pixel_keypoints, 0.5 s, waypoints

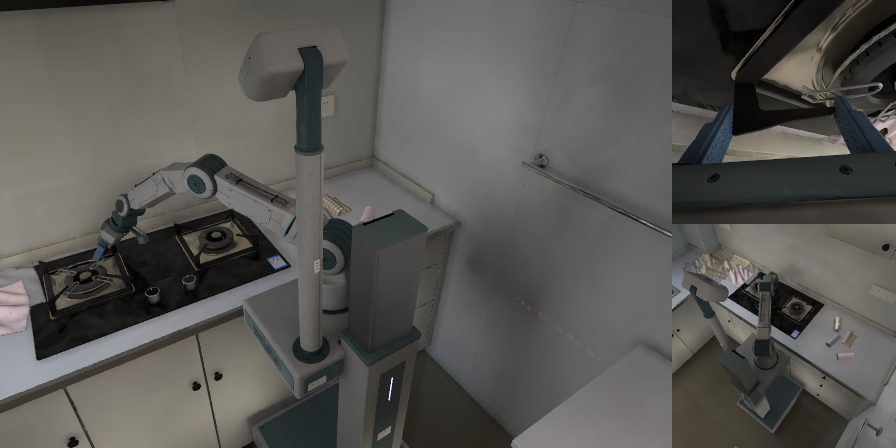R -757 84 1534, -59 63 50, -21 48 -85, 86. Base. Camera 996, 2 -83 -56

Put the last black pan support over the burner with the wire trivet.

R285502501280526497262548502 B500500500
